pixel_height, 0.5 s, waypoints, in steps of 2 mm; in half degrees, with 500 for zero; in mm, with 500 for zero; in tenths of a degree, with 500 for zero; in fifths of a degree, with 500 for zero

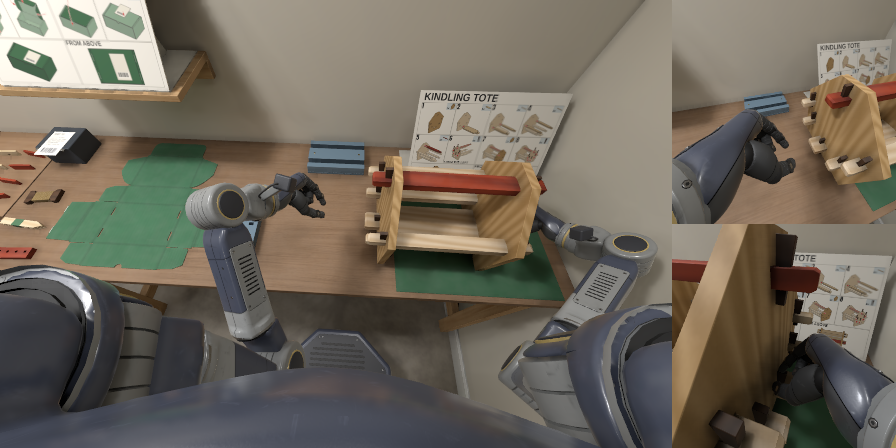R 435 575 329, -58 79 17, 7 -16 98, 7, tips 15 31 125, 16 62 125, 6 44 74, -10 40 66, -21 39 59. L -35 463 311, 60 80 -4, -6 0 -100, 8, tips 15 -30 124, 15 -63 125, 6 -44 74, -10 -40 66, -21 -39 59. Base. Head 4 60. Camera 1534, 0 87 50, 100 0 0

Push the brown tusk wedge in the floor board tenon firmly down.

R494225476498500500499t500500500i498500500m500500500r500500500l501500499 L320206536500500500501t500499500i500500500m500500500r500500499l500500499 B500500500 E499500
